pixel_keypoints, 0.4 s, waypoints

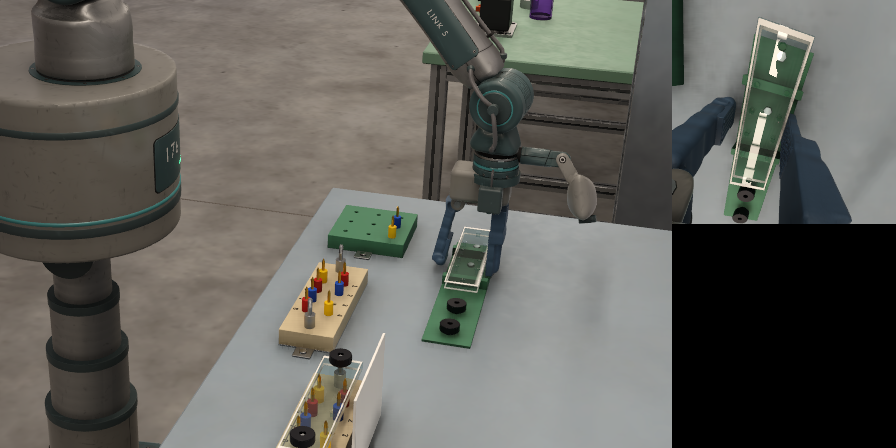R 218 58 1620, -2 91 42, 97 13 -22, 58. Camera 752, 3 -90 -43

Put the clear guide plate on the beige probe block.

R656444500627554499671563501
